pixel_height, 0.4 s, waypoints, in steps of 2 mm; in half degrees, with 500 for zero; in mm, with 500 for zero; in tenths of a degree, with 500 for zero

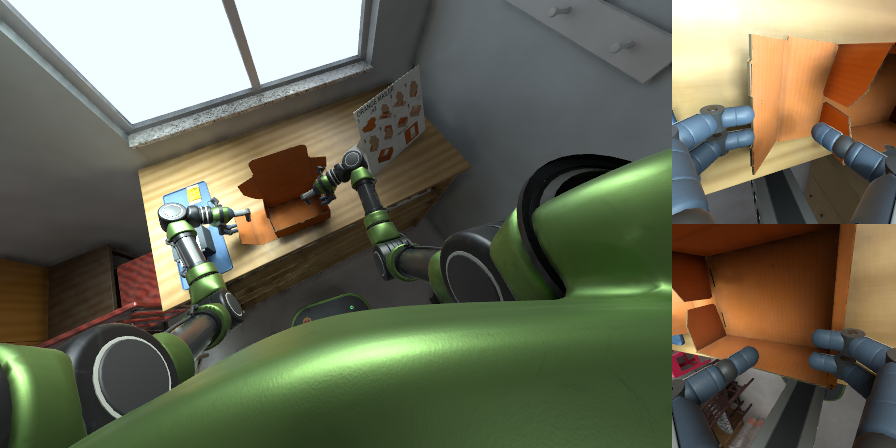R -84 778 445, -41 90 -11, 82 42 38, 45, tips 0 -31 129, 12 32 131, -12 29 131. L -360 800 361, 34 93 16, 85 -38 37, 49, tips 0 33 129, 12 -33 130, -12 -33 130. Base. Camera 1647, 0 91 41, 100 0 0

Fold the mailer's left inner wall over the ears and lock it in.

R314204428499499504506t500500500i500499500m500514504 L243219437505500488494t500500500i500505500m500505500 B500500499
